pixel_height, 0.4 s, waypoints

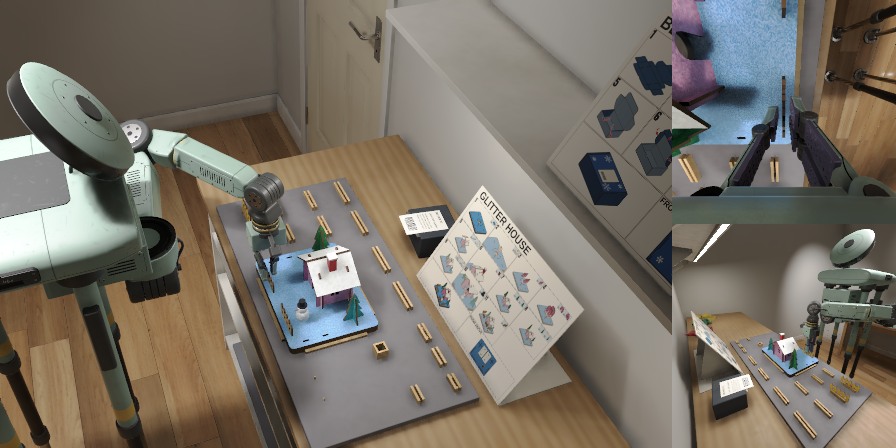R -143 1324 1288, -1 100 0, -94 -1 -35, 14. Base. Camera 1405, 1 67 74, 100 -2 0

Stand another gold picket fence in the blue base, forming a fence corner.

R262247099500500500510
